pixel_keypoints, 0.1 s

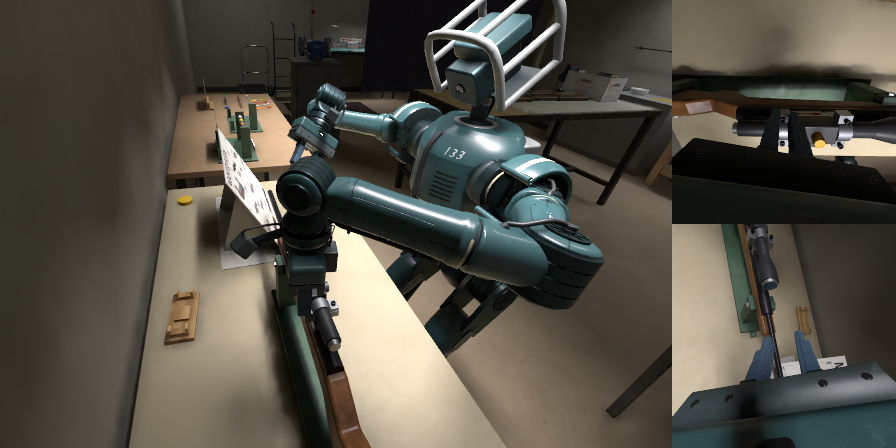R -88 -117 771, -36 92 -18, -73 -39 -56, 30. L -51 126 521, -7 83 55, -13 -56 82, 12. Base. Camera 629, 7 -83 -55

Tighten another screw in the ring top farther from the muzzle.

R480359500 L469529495462606497474632493 B500500500
